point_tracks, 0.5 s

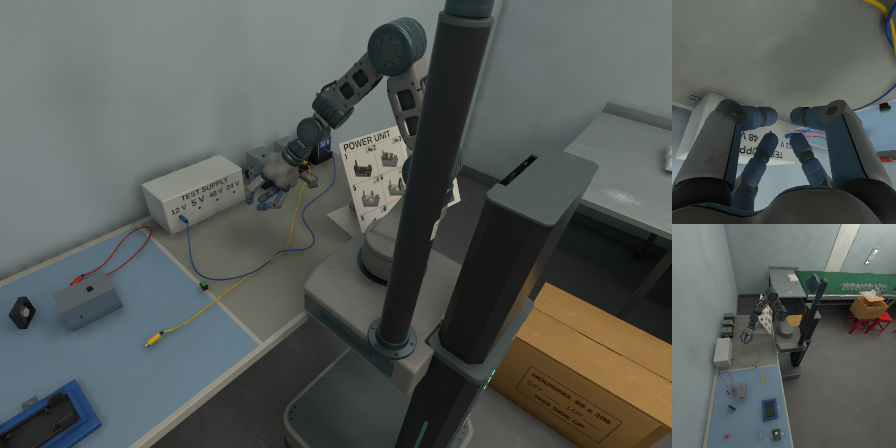R -221 -70 1072, -64 62 45, -50 11 -86, 29, tips 0 -24 157, 23 0 157, 0 24 158, -24 0 158. Base. Camera 735, 5 -78 -63
0: (280.5, 168.5, 1.018)
1: (261.6, 197.4, 1.093)
2: (249.9, 198.4, 1.051)
3: (0.000, -0.024, 0.157)
4: (0.023, 0.000, 0.157)
5: (0.000, 0.024, 0.158)
6: (-0.024, 0.000, 0.158)
base: (0.000, 0.000, 0.000)

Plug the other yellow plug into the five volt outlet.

0: (254.7, 190.4, 0.943)
1: (235.0, 223.5, 1.006)
2: (224.3, 227.2, 0.961)
3: (0.000, -0.024, 0.158)
4: (0.023, 0.000, 0.158)
5: (0.000, 0.024, 0.157)
